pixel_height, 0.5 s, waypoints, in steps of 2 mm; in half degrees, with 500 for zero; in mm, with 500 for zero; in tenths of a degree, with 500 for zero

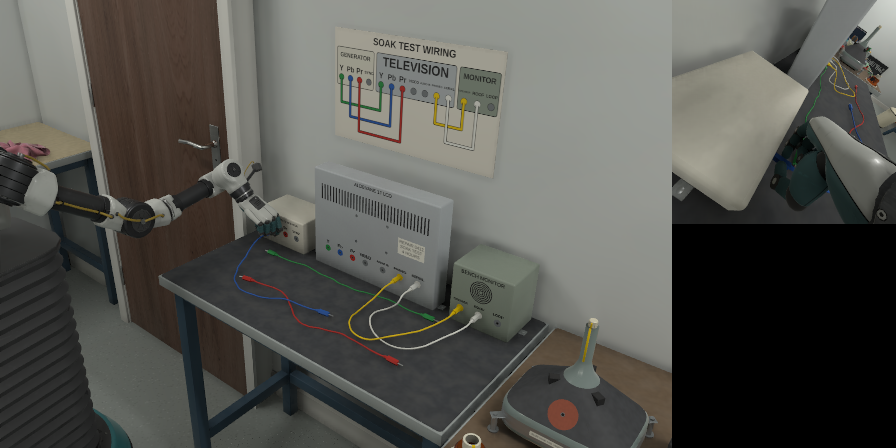R -196 884 1703, 9 99 14, 83 1 -56, 1, tips 21 35 106, 19 55 108, 6 46 62, -10 44 56, -22 42 51. Base. Camera 1703, 0 44 90, 100 0 0

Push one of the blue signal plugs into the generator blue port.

R271233409516503518499t502523483i505479484m500500499r500500500l500500499 B500500500
